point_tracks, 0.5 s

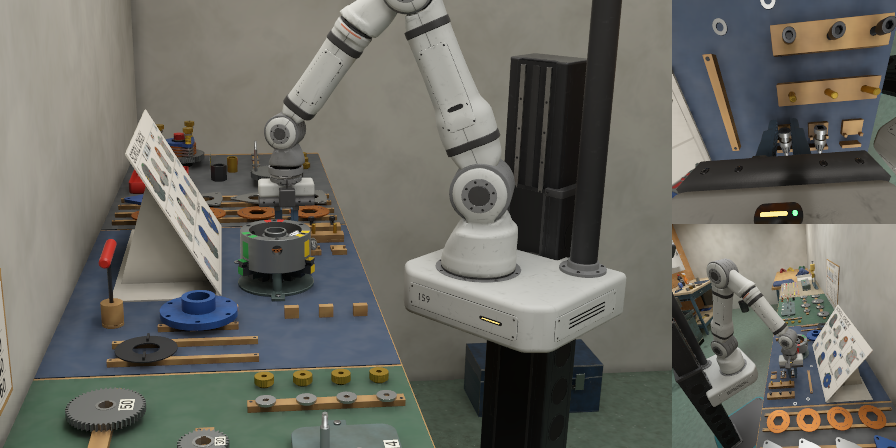R -101 28 1910, 0 96 30, 99 -3 10, 17. Base. Camera 611, 1 -96 -29
0: (285.0, 180.0, 1.874)
1: (276.7, 237.0, 1.908)
2: (295.0, 236.4, 1.912)
base: (0.000, 0.000, 0.000)

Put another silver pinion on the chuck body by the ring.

0: (281.4, 173.3, 1.867)
1: (277.4, 230.6, 1.901)
2: (287.2, 230.2, 1.904)
